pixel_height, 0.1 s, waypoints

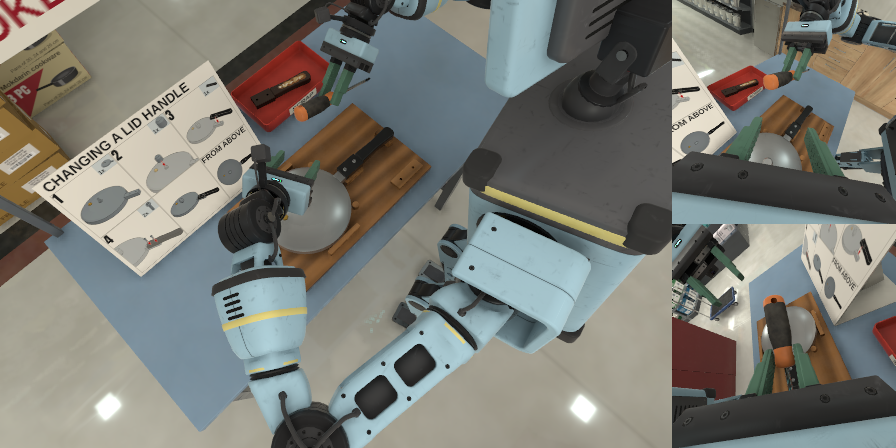R -15 727 559, -40 63 -67, -64 33 69, 26. L -75 694 384, 27 52 81, 95 -1 -31, 60. Base. Camera 952, 0 94 35, 100 0 0

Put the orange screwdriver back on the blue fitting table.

R331094223501508485474 L297172250496493501500 B500500500
